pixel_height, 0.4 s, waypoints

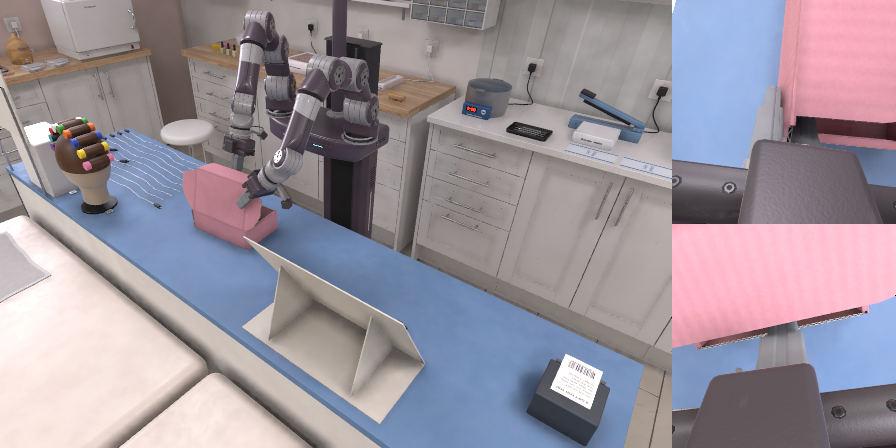R -313 683 1267, -17 96 -23, -82 -1 57, 0. L -267 704 1128, -65 73 19, 55 29 78, 7. Base. Camera 860, 1 57 82, 100 -2 0

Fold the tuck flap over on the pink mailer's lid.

R235173177501500500500 L242202155499500500493 B500500500
